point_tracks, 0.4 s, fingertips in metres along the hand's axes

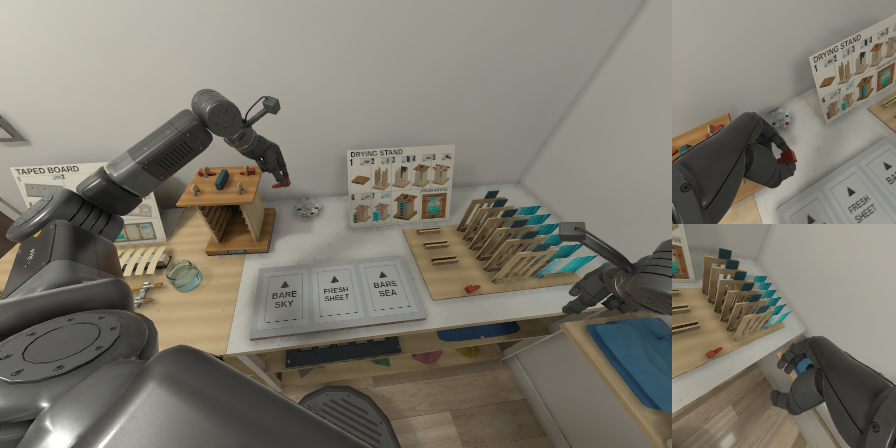R 452 146 422, 0 69 72, 84 -39 38, 34, tips 14 22 125, 23 71 125, 6 71 126, -10 40 66, -21 39 60. L -140 -121 612, 37 79 50, -3 54 -84, 6, tips 15 -30 124, 16 -58 125, 6 -45 63, -10 -43 56, -22 -42 51. Base. Head 23 46. Camera 669, 0 -70 -72
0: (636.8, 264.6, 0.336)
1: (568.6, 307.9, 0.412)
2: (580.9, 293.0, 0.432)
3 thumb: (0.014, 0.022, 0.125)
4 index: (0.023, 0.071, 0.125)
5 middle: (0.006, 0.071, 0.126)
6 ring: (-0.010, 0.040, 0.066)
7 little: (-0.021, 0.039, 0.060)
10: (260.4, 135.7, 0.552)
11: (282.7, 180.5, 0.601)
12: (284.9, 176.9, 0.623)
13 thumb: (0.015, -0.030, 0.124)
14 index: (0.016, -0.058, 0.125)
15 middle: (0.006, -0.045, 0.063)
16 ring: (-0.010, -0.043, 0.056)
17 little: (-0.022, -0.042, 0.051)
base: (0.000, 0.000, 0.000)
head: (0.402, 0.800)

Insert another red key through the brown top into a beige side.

0: (636.8, 264.5, 0.336)
1: (568.5, 308.0, 0.412)
2: (580.9, 292.9, 0.432)
3 thumb: (0.015, 0.022, 0.125)
5 middle: (0.006, 0.072, 0.126)
6 ring: (-0.010, 0.040, 0.065)
10: (237.9, 130.0, 0.565)
11: (258.2, 173.0, 0.637)
12: (259.7, 169.5, 0.652)
13 thumb: (0.016, -0.045, 0.119)
14 index: (0.018, -0.044, 0.120)
15 middle: (0.006, -0.044, 0.063)
16 ring: (-0.010, -0.042, 0.056)
17 little: (-0.021, -0.041, 0.052)
